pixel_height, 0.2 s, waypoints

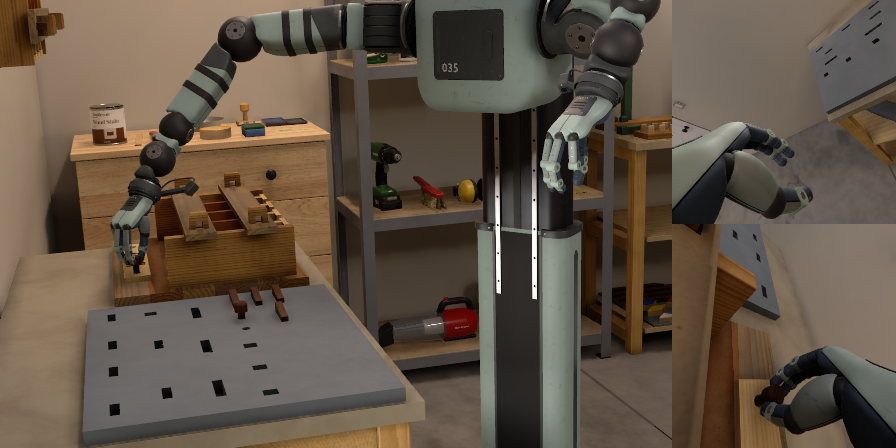R -408 479 1831, -1 100 -3, -53 -3 -85, 15, tips 13 25 104, 20 53 105, 5 53 105, -9 37 47. L 305 270 1337, 0 100 0, 74 0 67, 35, tips 13 -16 104, 20 -63 105, 5 -63 105, -8 -34 55. Base. Camera 540, -1 23 97, 100 5 0

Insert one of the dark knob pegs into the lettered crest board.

R134260055500500500485t501507498i499495499m500498499r500499500 L566180270500500500499t500500500i500500500m500501500r500500500 B500500500
